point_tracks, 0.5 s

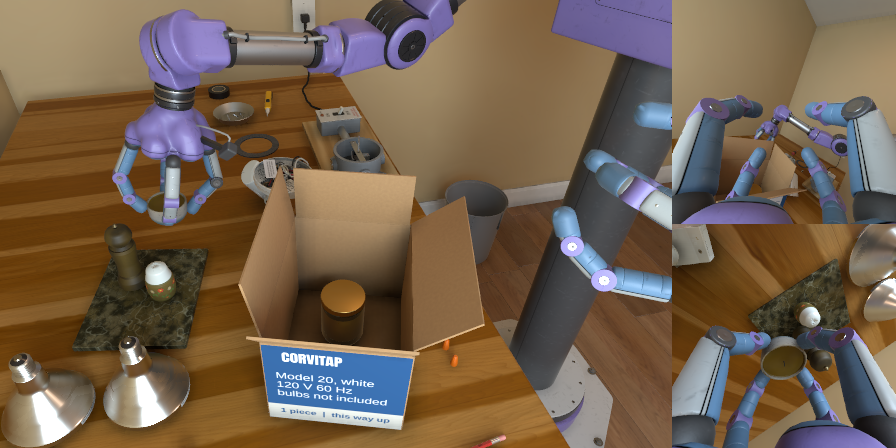R -289 -35 869, -22 83 51, -93 -2 -38, 61, tips 0 -40 179, 38 0 178, 0 40 178, -41 0 179. L 244 -46 452, -81 -56 18, 47 -80 -38, 88, tips 0 53 179, 54 0 179, 0 -54 179, -54 0 179. Camera 678, 1 -77 -64
0: (170.6, 138.5, 0.808)
1: (190.8, 203.5, 0.884)
2: (141.2, 201.9, 0.854)
3: (0.000, -0.040, 0.179)
4: (0.038, 0.000, 0.178)
5: (0.000, 0.040, 0.178)
6: (-0.041, 0.000, 0.179)
10: (738.2, 247.6, 0.430)
11: (652.6, 117.6, 0.431)
12: (570.6, 219.5, 0.472)
13: (0.000, 0.053, 0.179)
14: (0.054, 0.000, 0.179)
15: (0.000, -0.054, 0.179)
16: (-0.054, 0.000, 0.179)

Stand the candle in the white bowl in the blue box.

0: (189.2, 89.7, 0.718)
1: (207.8, 167.3, 0.789)
2: (168.8, 173.6, 0.743)
3: (0.000, -0.027, 0.174)
4: (0.023, 0.000, 0.172)
5: (-0.001, 0.024, 0.172)
6: (-0.022, -0.001, 0.171)
10: (738.0, 247.2, 0.430)
11: (652.4, 117.3, 0.431)
12: (570.4, 219.4, 0.472)
16: (-0.053, 0.000, 0.179)
